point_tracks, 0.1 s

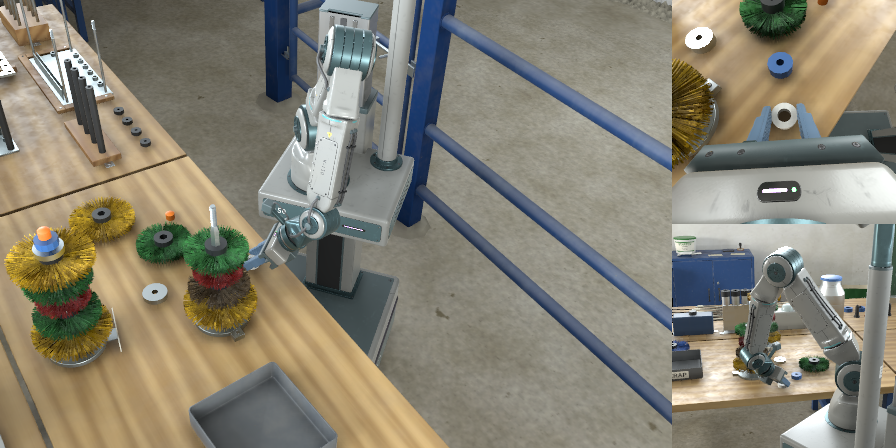R -194 80 1618, -72 39 58, 26 -63 74, 36. Base. Camera 1944, 5 -76 -65
0: (286.0, 238.0, 1.549)
1: (246.7, 265.7, 1.598)
2: (255.0, 249.7, 1.639)
base: (0.000, 0.000, 0.000)

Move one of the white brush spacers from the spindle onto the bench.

0: (285.6, 238.5, 1.550)
1: (247.3, 264.9, 1.603)
2: (254.1, 251.7, 1.636)
